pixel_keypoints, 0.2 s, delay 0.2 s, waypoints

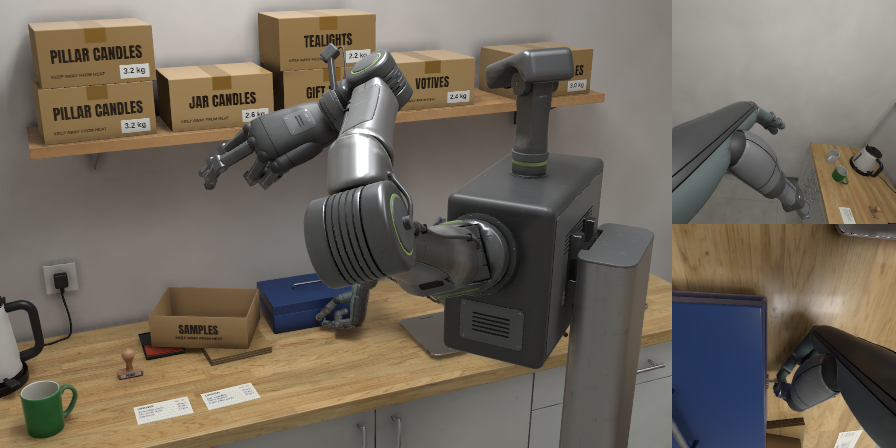R -32 264 2213, -89 35 28, 38 92 8, 0, tips 18 44 147, 20 64 148, 8 53 76, -11 49 68, -25 48 62. L -135 -82 1223, -47 53 71, 77 -15 62, 114, tips 18 13 147, 28 -124 148, 8 -124 149, -12 -48 79, -26 -46 71. Camera 1029, -1 -94 -34

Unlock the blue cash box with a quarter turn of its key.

R528634493487634501489649499t504529487i504473486m500500500r499502498l500500500 L444348501447412501374427501t500500500i499500500m500500500r500500500l501500500
